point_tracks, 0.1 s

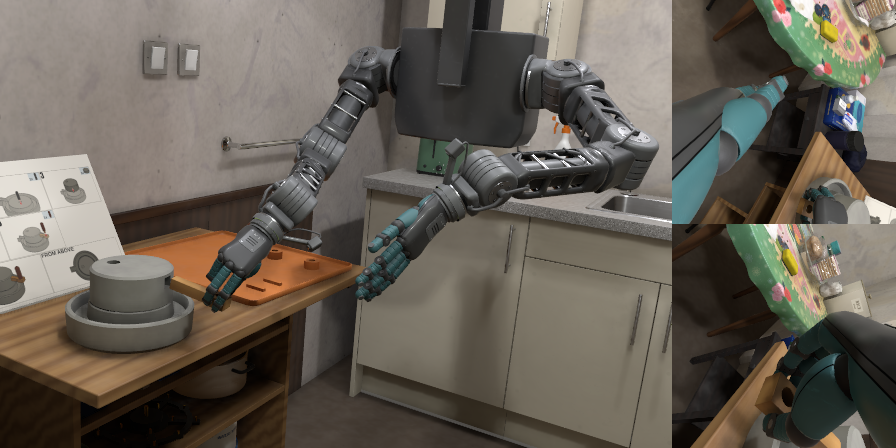R -207 133 1217, -57 78 25, -26 12 -96, 27, tips 15 25 124, 24 66 125, 6 66 125, -10 43 56. L 35 14 1093, -94 4 35, 17 -82 55, 29, tips 55 -104 74, 27 -144 97, 5 -153 102, -18 -145 97. Base. Camera 518, 7 -97 -23
0: (254.1, 245.9, 1.187)
1: (223.0, 295.7, 1.240)
2: (211.8, 301.7, 1.195)
3: (0.015, 0.025, 0.124)
4: (0.024, 0.066, 0.125)
5: (0.006, 0.066, 0.125)
6: (-0.010, 0.043, 0.056)
10: (431.7, 228.6, 1.051)
11: (359.4, 219.0, 1.107)
12: (354.7, 244.6, 1.080)
13: (0.055, -0.104, 0.074)
14: (0.027, -0.144, 0.097)
15: (0.005, -0.153, 0.102)
16: (-0.018, -0.145, 0.097)
base: (0.000, 0.000, 0.000)

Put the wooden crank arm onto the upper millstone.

0: (254.0, 245.9, 1.187)
1: (220.9, 296.4, 1.233)
2: (213.3, 300.4, 1.203)
3: (0.018, 0.048, 0.117)
4: (0.022, 0.054, 0.121)
5: (0.006, 0.056, 0.121)
6: (-0.010, 0.042, 0.056)
10: (431.7, 228.6, 1.051)
11: (359.4, 219.1, 1.107)
12: (354.7, 244.4, 1.080)
13: (0.055, -0.104, 0.075)
14: (0.026, -0.144, 0.097)
15: (0.004, -0.153, 0.102)
